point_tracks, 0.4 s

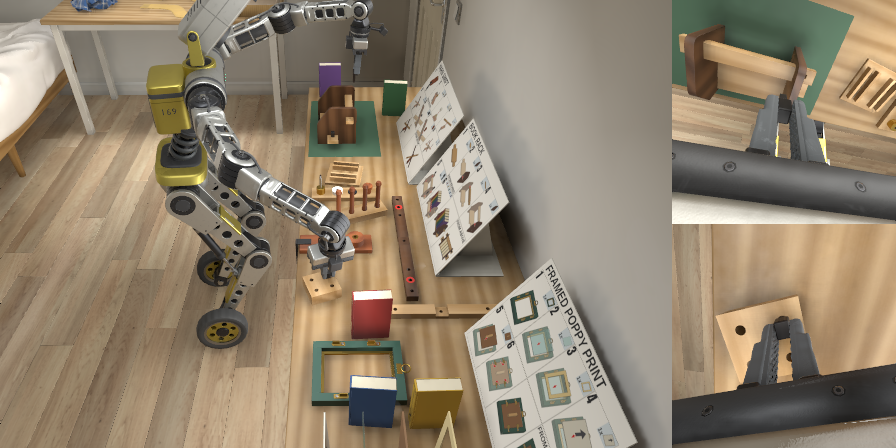R -21 131 1416, -8 60 80, 94 -23 26, 13. L 73 -547 1860, -6 77 64, 5 64 -77, 13. Base. Camera 1068, 0 -76 -65
0: (330.4, 246.7, 1.320)
1: (321.4, 273.4, 1.411)
2: (332.9, 270.3, 1.420)
10: (358.7, 34.3, 1.784)
11: (356.1, 70.1, 1.848)
12: (355.4, 66.3, 1.873)
base: (0.000, 0.000, 0.000)

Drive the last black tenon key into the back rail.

0: (330.7, 243.8, 1.314)
1: (323.8, 270.2, 1.407)
2: (330.8, 268.4, 1.412)
10: (358.4, 33.4, 1.791)
11: (355.8, 68.3, 1.860)
12: (355.1, 66.0, 1.875)
